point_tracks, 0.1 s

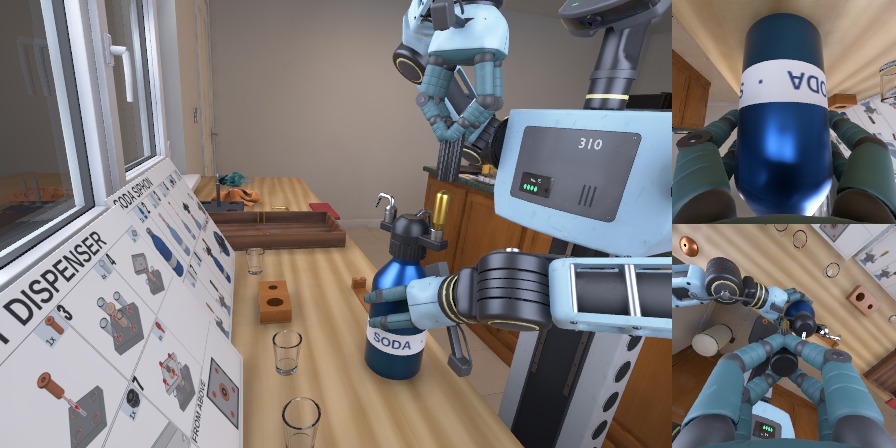R 149 -118 431, -6 95 30, -77 -24 59, 0, tips 19 -6 130, 19 6 130, -19 8 130, -19 -6 130. L 105 131 543, -33 28 90, -93 4 -36, 84, tips 19 49 132, 19 -51 132, -19 -51 132, -19 51 132. Base. Camera 1253, 7 -95 -31
0: (470.4, 22.6, 0.395)
1: (461.1, 130.4, 0.425)
2: (445.6, 129.2, 0.437)
3: (0.019, -0.006, 0.130)
4: (0.019, 0.006, 0.130)
5: (-0.019, 0.008, 0.130)
6: (-0.019, -0.006, 0.130)
10: (448.5, 299.0, 0.435)
11: (371.5, 309.5, 0.525)
12: (428.0, 301.3, 0.562)
13: (0.019, 0.049, 0.132)
14: (0.019, -0.051, 0.132)
15: (-0.019, -0.051, 0.132)
16: (-0.019, 0.051, 0.132)
base: (0.000, 0.000, 0.000)

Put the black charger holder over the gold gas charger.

0: (468.1, 32.7, 0.398)
1: (459.0, 139.1, 0.428)
2: (443.7, 137.7, 0.440)
3: (0.019, 0.000, 0.127)
4: (0.019, -0.005, 0.125)
5: (-0.019, -0.002, 0.125)
6: (-0.019, 0.004, 0.125)
10: (447.8, 300.9, 0.436)
11: (375.6, 310.7, 0.528)
12: (424.2, 303.1, 0.560)
13: (0.019, 0.000, 0.123)
14: (0.018, 0.013, 0.111)
15: (-0.018, 0.020, 0.107)
16: (-0.019, -0.013, 0.111)
